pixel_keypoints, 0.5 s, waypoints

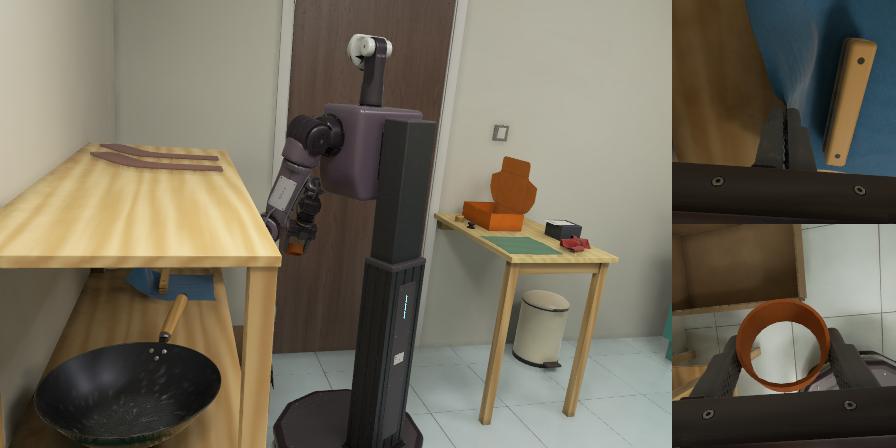R -161 98 2087, -32 80 50, 94 18 31, 66. L -590 107 1659, -20 95 22, 95 14 27, 2. Base. Camera 1409, 9 -96 -25

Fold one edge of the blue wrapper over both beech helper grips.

R467499500448533501467539499 L353499517341551512337549513 B500500500
